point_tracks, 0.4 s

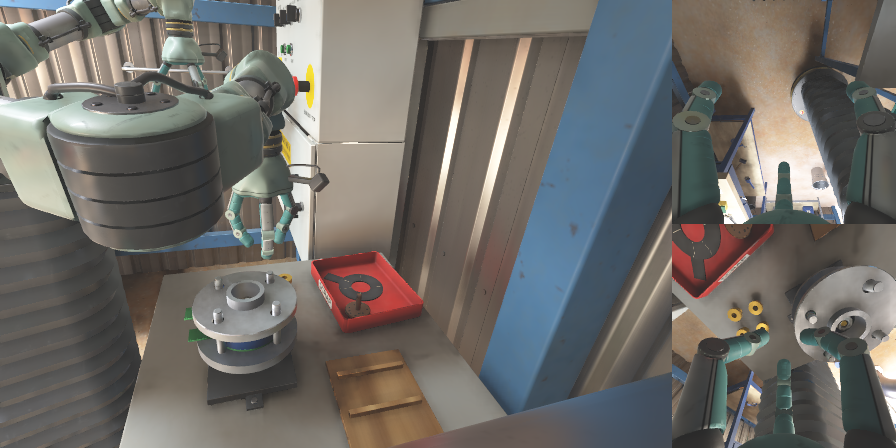R -118 29 583, -6 90 43, -69 28 -67, 41, tips 0 -28 146, 25 15 146, -24 14 147. L -378 -312 908, -5 90 43, 71 34 -62, 142, tips 0 82 147, 71 -41 147, -71 -41 147. Base. Camera 462, 5 -90 -43
0: (261.5, 170.2, 0.531)
1: (278.3, 234.9, 0.603)
2: (248.0, 246.3, 0.563)
3: (0.000, -0.028, 0.146)
4: (0.025, 0.015, 0.146)
5: (-0.024, 0.014, 0.147)
10: (181.5, 49.5, 0.856)
11: (202.8, 105.8, 0.858)
12: (174.5, 97.7, 0.959)
13: (0.000, 0.082, 0.147)
14: (0.071, -0.041, 0.147)
15: (-0.071, -0.041, 0.147)
base: (0.000, 0.000, 0.000)

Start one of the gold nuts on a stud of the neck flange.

0: (275.9, 194.3, 0.630)
1: (281.1, 244.9, 0.709)
2: (272.5, 261.0, 0.653)
3: (0.000, -0.029, 0.146)
5: (-0.025, 0.015, 0.147)
10: (181.4, 49.4, 0.856)
11: (202.6, 105.7, 0.858)
12: (174.3, 97.7, 0.959)
